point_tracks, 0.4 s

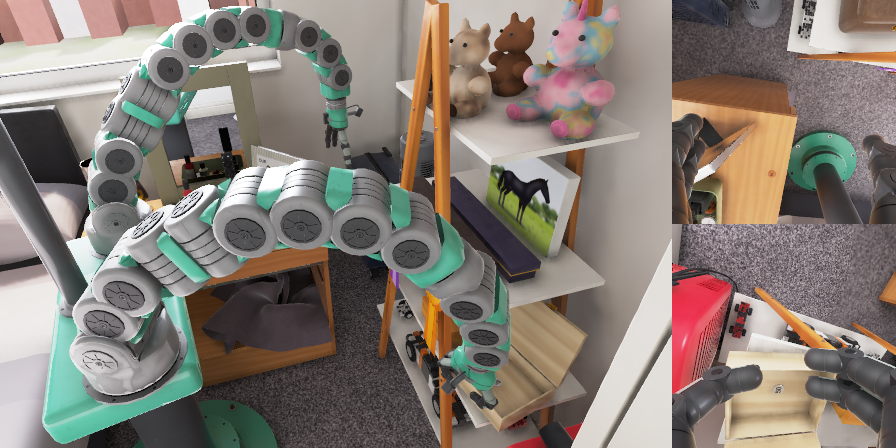R 276 354 940, 5 66 75, -62 -57 54, 30, tips 0 -24 130, 12 23 131, -12 23 131. L 10 -223 1358, 6 81 58, 34 53 -78, 126, tips 0 75 145, 12 -74 147, -12 -74 147. Camera 1519, -6 -81 -58
0: (473.8, 364.3, 0.851)
1: (472.5, 396.8, 0.927)
2: (454.2, 378.8, 0.954)
3: (0.000, -0.024, 0.130)
4: (0.012, 0.023, 0.131)
5: (-0.012, 0.023, 0.131)
10: (336.0, 114.2, 1.289)
11: (346.8, 161.0, 1.301)
12: (330.3, 142.2, 1.415)
13: (0.000, 0.075, 0.145)
14: (0.012, -0.074, 0.147)
15: (-0.012, -0.074, 0.147)

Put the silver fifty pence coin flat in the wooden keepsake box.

0: (467.5, 365.4, 0.840)
1: (465.9, 399.1, 0.915)
2: (447.9, 380.1, 0.943)
3: (0.000, -0.025, 0.129)
5: (-0.012, 0.023, 0.130)
10: (336.0, 114.3, 1.289)
11: (346.9, 161.1, 1.301)
12: (330.4, 142.2, 1.415)
